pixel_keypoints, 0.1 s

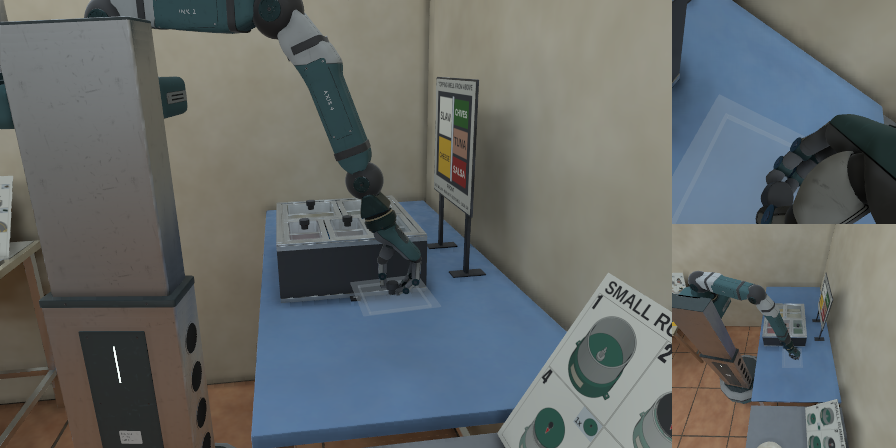R 120 130 1082, -23 91 34, 95 28 -12, 18, tips 16 30 124, 24 62 125, 6 63 126. Base. Camera 1326, -4 -95 -30

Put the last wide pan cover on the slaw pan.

R571480486550556486561561488t502516495i499492498m500492496 B500500500
